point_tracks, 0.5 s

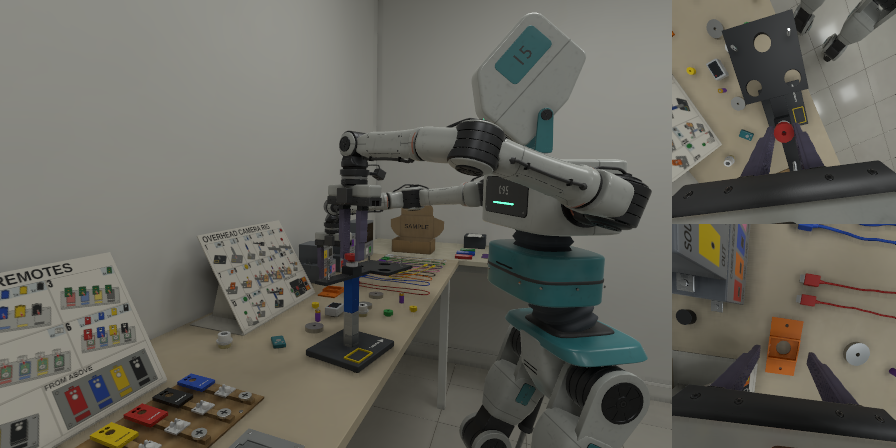R -9 194 1458, 1 99 12, 92 4 -40, 86. L 39 73 946, -3 100 9, 74 8 -66, 34. Base. Camera 429, 0 -99 -12
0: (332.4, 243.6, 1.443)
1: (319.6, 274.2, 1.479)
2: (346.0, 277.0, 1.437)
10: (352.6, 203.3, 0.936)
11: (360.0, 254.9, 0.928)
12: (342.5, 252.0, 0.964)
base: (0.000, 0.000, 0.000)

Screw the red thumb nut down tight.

0: (332.4, 243.5, 1.443)
1: (319.6, 274.2, 1.479)
2: (345.9, 277.0, 1.437)
10: (352.6, 203.7, 0.937)
11: (348.6, 255.9, 0.915)
12: (353.4, 252.0, 0.977)
